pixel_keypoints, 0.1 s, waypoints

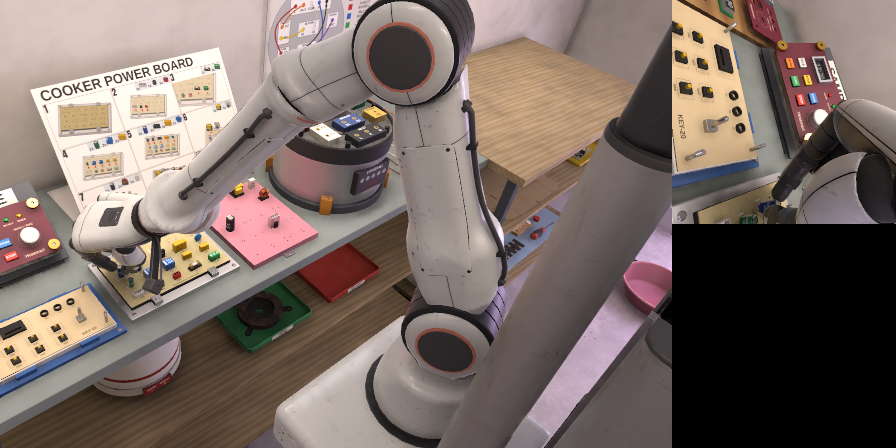R -392 75 981, -16 45 88, -97 -22 -7, 0, tips 22 53 176, 23 80 177, 10 64 90, -15 60 80, -31 59 72. Base. Camera 780, 15 -76 -64

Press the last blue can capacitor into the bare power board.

R269520502289563502278560502t502514495i502486495m500499500r500500500l501500500 B500500501
